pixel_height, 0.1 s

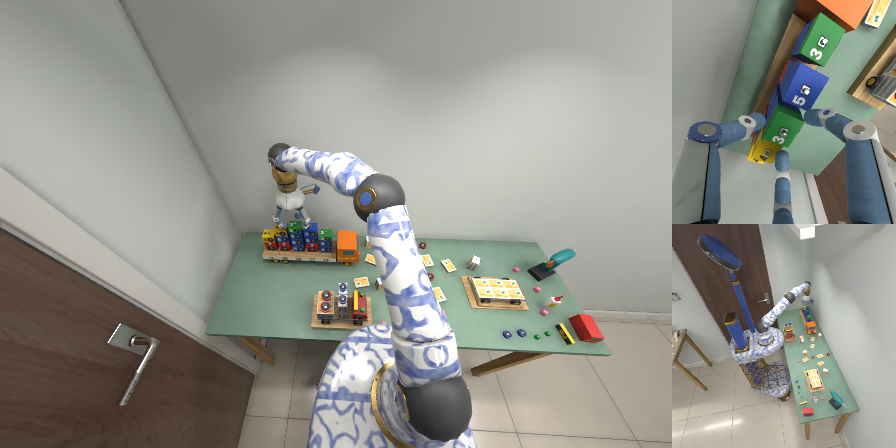R -144 589 524, 1 100 -6, -11 -6 -99, 54, tips 0 -32 145, 32 16 146, -33 16 146. Base. Camera 799, 0 75 66, 100 0 0

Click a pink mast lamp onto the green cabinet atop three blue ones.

R294222210500500500504t500496501i500502500m500502501 B500500500
